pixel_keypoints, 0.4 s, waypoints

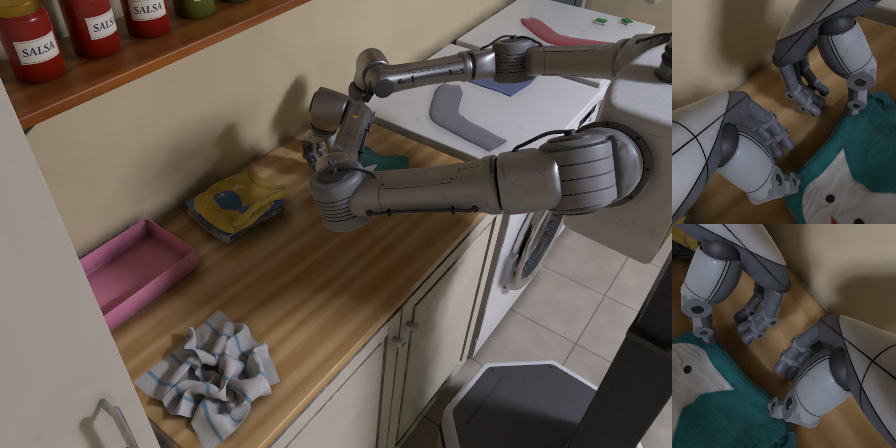R 27 -206 1551, 20 84 50, -96 6 29, 29, tips 15 28 134, 25 73 135, 7 74 135, -12 74 131. L -16 -152 1491, 27 77 58, 61 33 -72, 28, tips 15 -29 134, 25 -73 135, 7 -73 135, -11 -74 132. Base. Camera 915, 0 -75 -67

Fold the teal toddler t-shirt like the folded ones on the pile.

R503317493519380494499380494t500497500i500503500m500502500r500503500 L480348487497412490485402493t500503500i500497500m500497500r500497500 B500500500
